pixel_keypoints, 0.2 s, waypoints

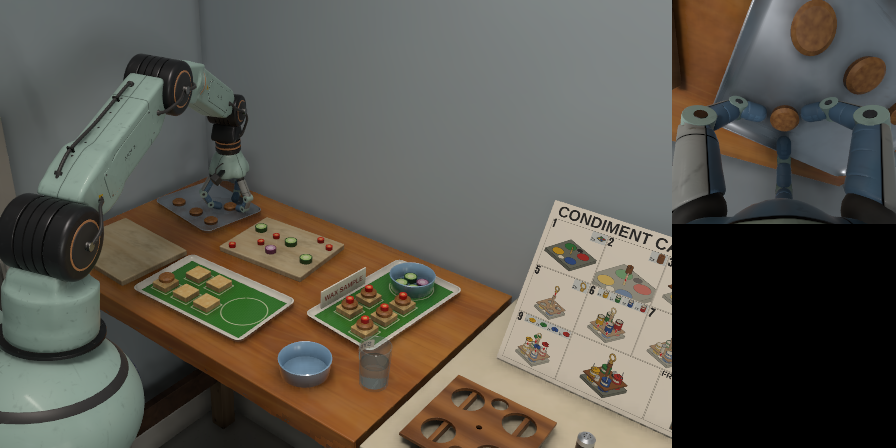R -256 -41 1854, -2 88 48, -74 -34 58, 42, tips 0 -29 132, 25 14 132, -25 14 132. Base. Camera 1663, 3 -88 -48

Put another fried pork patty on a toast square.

R393406500402478501388468499t500506500i496498500m504498500 B500500500
